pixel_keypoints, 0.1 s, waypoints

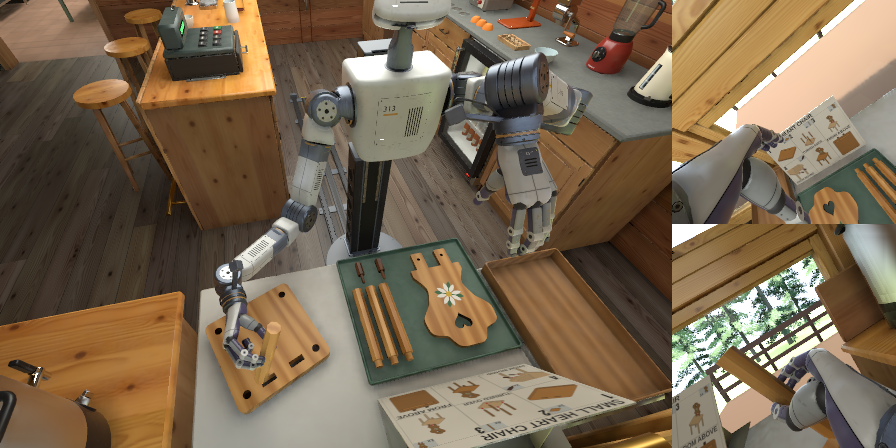R -160 288 713, 84 51 -16, -43 47 -77, 26, tips 14 28 125, 23 69 125, 3 68 124, -10 40 66, -22 39 60. L 278 -2 548, 0 65 76, -23 -74 64, 96, tips 15 12 123, 21 -106 124, 4 -106 125, -13 -107 122, -28 -104 102. Base. Camera 916, -1 -65 -76

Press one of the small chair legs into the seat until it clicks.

R379648503422691475412707494t500509498i499496499m501495498r500500500l501500499 L689416500 B499500500
